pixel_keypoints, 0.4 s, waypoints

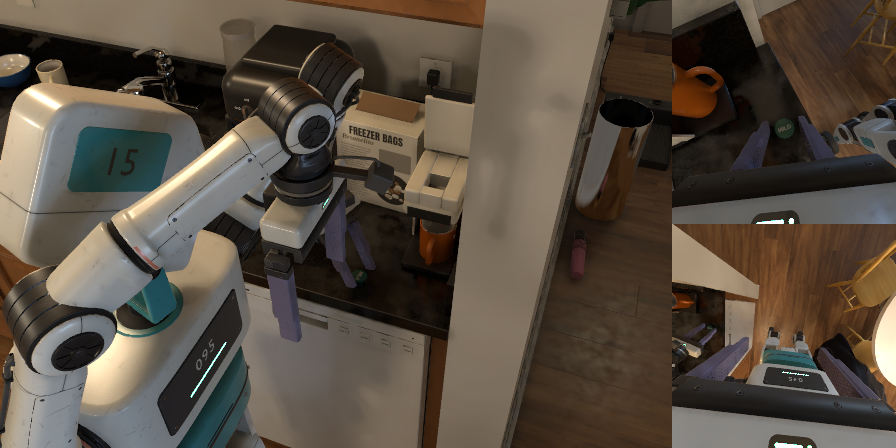R -27 81 848, 5 72 69, -38 65 -66, 128. L 50 104 1448, 39 84 38, -65 54 -53, 54. Camera 1109, -5 -73 -69

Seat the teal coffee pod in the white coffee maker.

R470491500 L501501500514581504530560496
